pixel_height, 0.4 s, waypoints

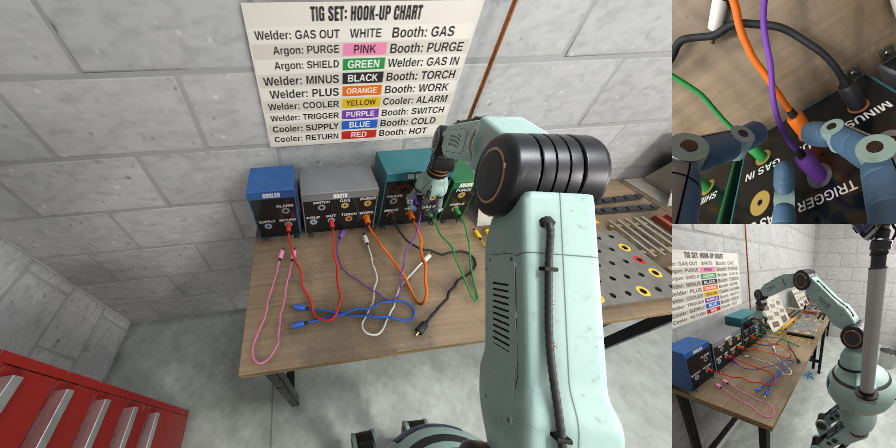R 285 544 602, -1 99 12, -56 -11 82, 31, tips 0 -24 146, 20 12 146, -21 12 146. Base. Head -8 46. Camera 685, 0 72 69, 100 0 0

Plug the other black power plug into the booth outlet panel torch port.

R426206170500505500499t500500500i500500500m500499500 B500500500
